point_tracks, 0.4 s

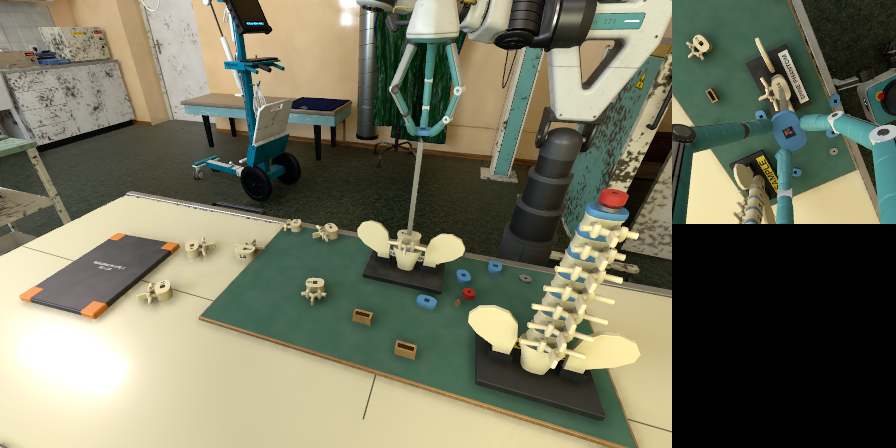R 164 -180 616, 4 84 54, 97 -17 19, 29, tips 0 -19 198, 21 13 200, -17 11 199. Base. Camera 1253, -1 -86 -52
0: (429.3, 56.0, 0.551)
1: (410.0, 128.9, 0.612)
2: (434.1, 125.7, 0.621)
3: (0.000, -0.019, 0.198)
4: (0.021, 0.013, 0.200)
5: (-0.017, 0.011, 0.199)
base: (0.000, 0.000, 0.000)

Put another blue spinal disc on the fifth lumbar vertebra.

0: (427.3, 72.7, 0.565)
1: (412.3, 141.9, 0.627)
2: (428.5, 139.6, 0.633)
3: (0.001, -0.013, 0.197)
4: (0.003, 0.003, 0.194)
5: (-0.005, 0.008, 0.196)
